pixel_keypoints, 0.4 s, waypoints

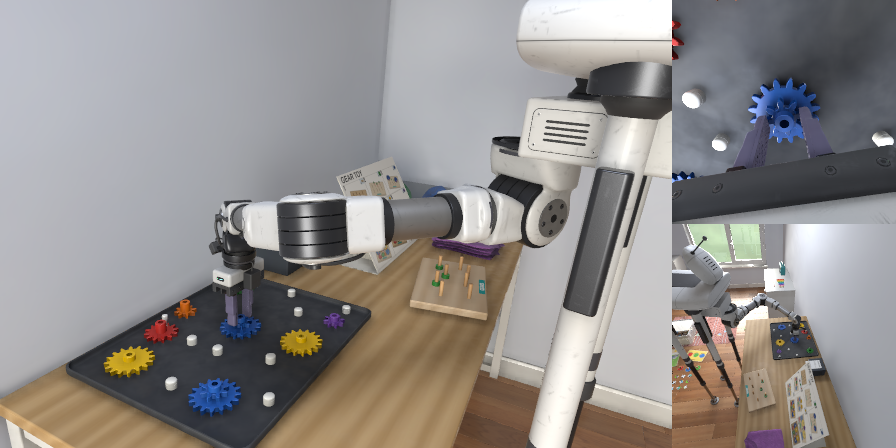R -208 197 1002, -5 95 32, 49 -25 83, 36. Base. Camera 553, 5 -95 -32

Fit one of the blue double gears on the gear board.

R403558500401637515407631485 B499500500
